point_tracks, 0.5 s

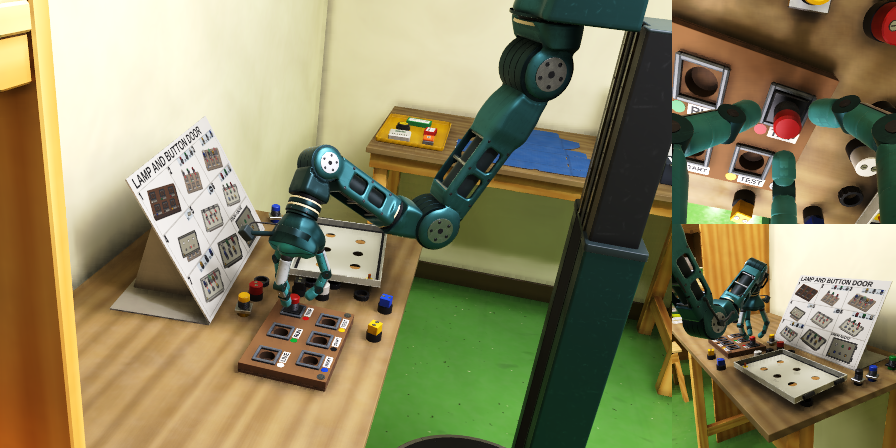R -78 126 1232, -9 90 43, 40 -36 84, 40, tips 0 -27 152, 25 14 152, -25 15 152. Base. Camera 696, 9 -90 -42
0: (296.9, 233.5, 1.180)
1: (285.0, 298.8, 1.207)
2: (299.9, 284.1, 1.258)
3: (0.000, -0.027, 0.152)
4: (0.025, 0.014, 0.152)
5: (-0.025, 0.015, 0.152)
base: (0.000, 0.000, 0.000)

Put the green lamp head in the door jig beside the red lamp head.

0: (300.7, 196.5, 1.236)
1: (285.6, 258.7, 1.264)
2: (304.4, 248.0, 1.311)
3: (0.000, -0.028, 0.152)
4: (0.025, 0.015, 0.152)
